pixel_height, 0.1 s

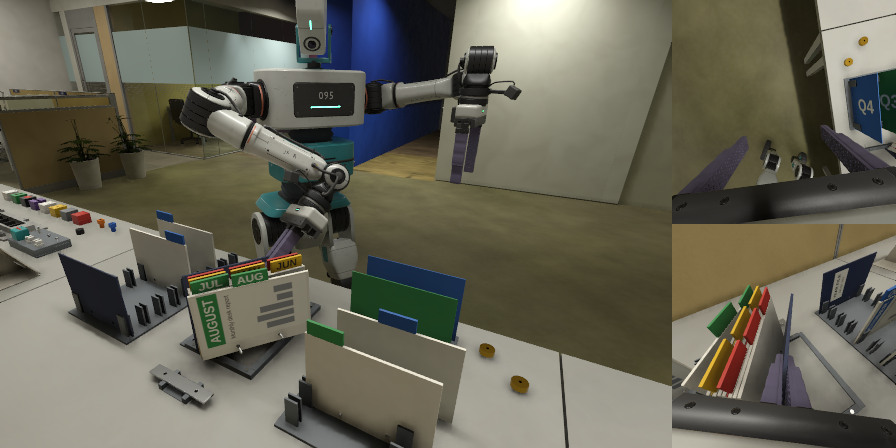R -148 375 641, -56 67 -48, -45 23 86, 6. L 326 211 877, 0 100 0, -53 0 -85, 128. Base. Camera 512, 0 38 93, 100 -1 0

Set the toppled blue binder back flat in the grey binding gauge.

R262270139490497496495 L462172301500500500500 B500500500
